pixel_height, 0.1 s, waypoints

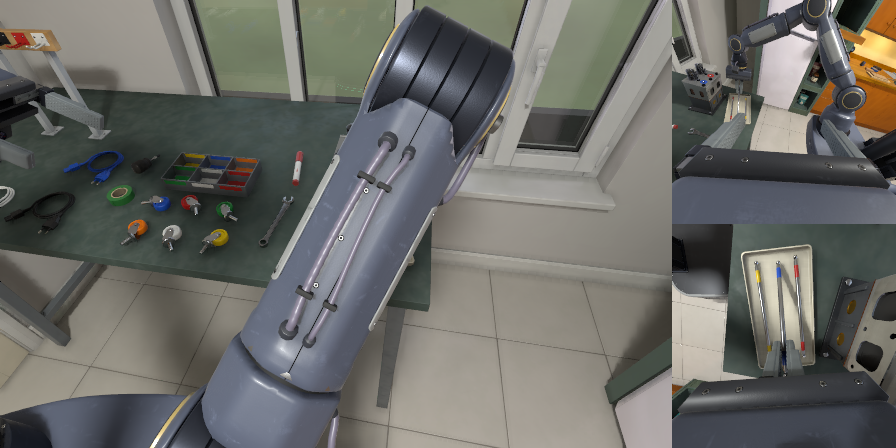R 63 533 519, -15 99 -2, -9 0 100, 7. L -355 240 392, 90 39 -20, -13 -20 -97, 110. Camera 626, -3 73 69, 100 4 0

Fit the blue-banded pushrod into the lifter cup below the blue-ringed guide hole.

R365196142503492475493 L060135387500500500500
